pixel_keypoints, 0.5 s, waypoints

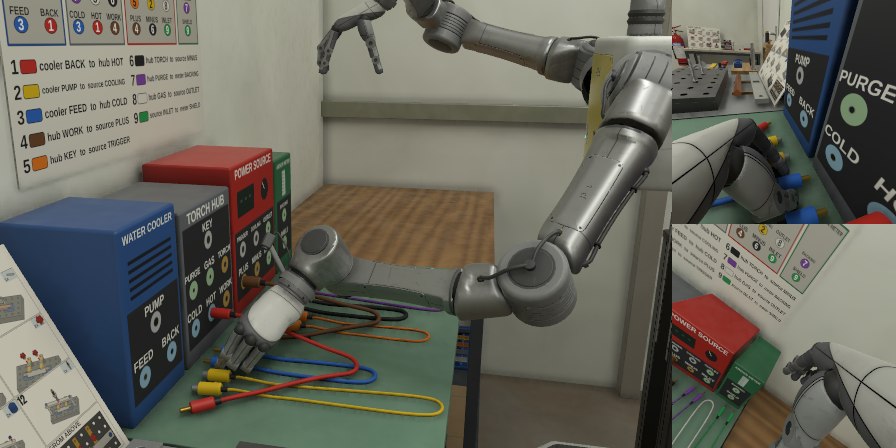R 32 -341 1433, 0 96 27, -97 -6 21, 104, tips 9 -10 133, 25 112 135, 7 113 135, -11 113 131. L -178 217 1052, -59 72 37, 23 -29 93, 9, tips 16 -32 134, 16 -69 135, 7 -47 80, -11 -43 71. Base. Camera 507, 0 -96 -27

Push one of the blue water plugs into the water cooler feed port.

R514180500 L430626500392697496386705504t502477493i504524493m500500497r500500498 B500500500
